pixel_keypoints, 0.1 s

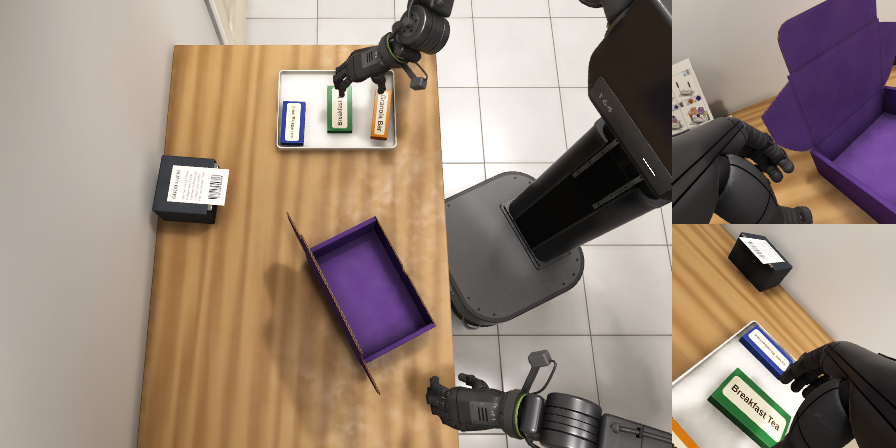R 51 -272 1061, -2 26 96, -100 4 -3, 67, tips 13 -1 105, 18 79 106, 3 79 105, -10 79 102, -23 79 90. L 183 252 832, -13 -7 99, 98 -15 12, 32, tips 13 -17 105, 18 -61 105, 3 -62 105, -11 -62 102, -23 -63 92. Base. Camera 1056, 0 -26 -96

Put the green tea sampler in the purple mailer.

R528244504544295502505295505t500500500i500500500m500500500l500501500 L649802490631735489604749492t500500500i500500500m500500500r500500500l500500500 B500500500
